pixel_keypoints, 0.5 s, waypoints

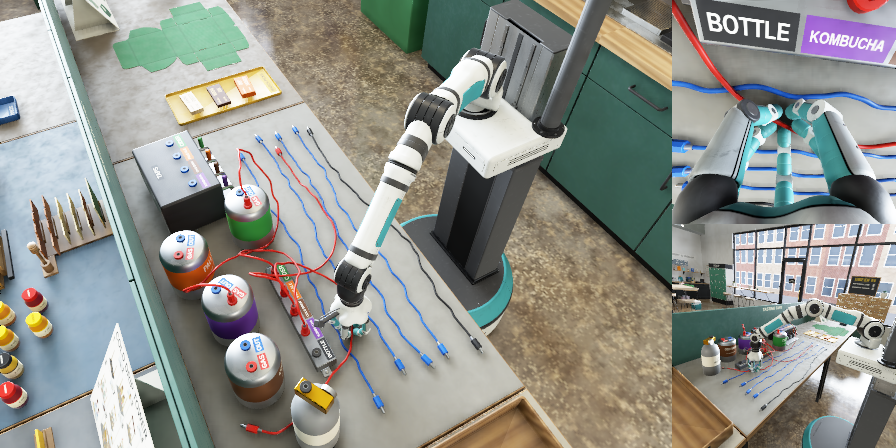R 39 278 1410, 0 64 77, 34 -73 60, 20, tips 0 -17 147, 16 -5 146, 11 15 146, -11 15 146, -17 -5 147. Base. Camera 1285, 0 -63 -78

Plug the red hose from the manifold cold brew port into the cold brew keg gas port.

R514618503512657507515647499t500504500i491503500m495493500r505492500l509502500
